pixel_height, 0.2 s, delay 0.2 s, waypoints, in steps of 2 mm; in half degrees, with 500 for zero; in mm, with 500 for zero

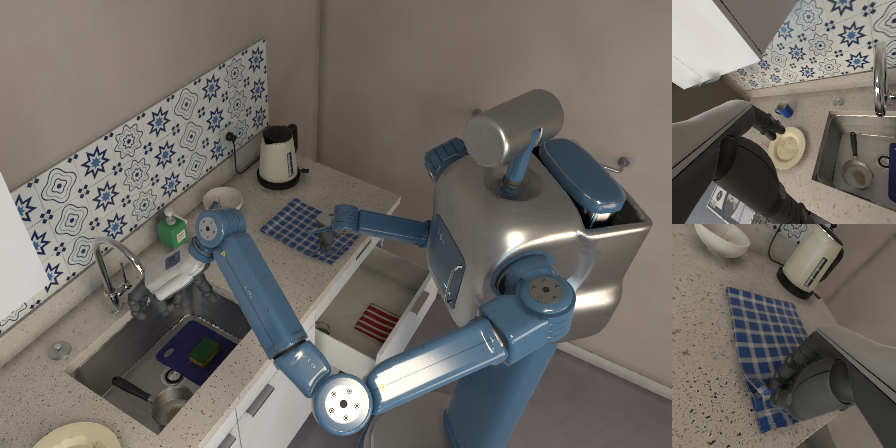R 33 1469 1447, 0 100 0, -25 0 97, 0, tips 23 53 178, 35 70 178, 8 69 177, -14 58 82, -30 58 74. L -328 1078 858, 0 100 0, 97 0 25, 136, tips 21 16 175, 34 -148 177, 9 -149 178, -14 -57 94, -30 -56 85. Camera 2432, 3 68 73, 100 -5 0

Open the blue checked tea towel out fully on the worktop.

R323234502501499500500t507558469i491475487m497476484r499503497l500500499 L176302677500500500500t500500500i499500500m500500500r500500500l500500500
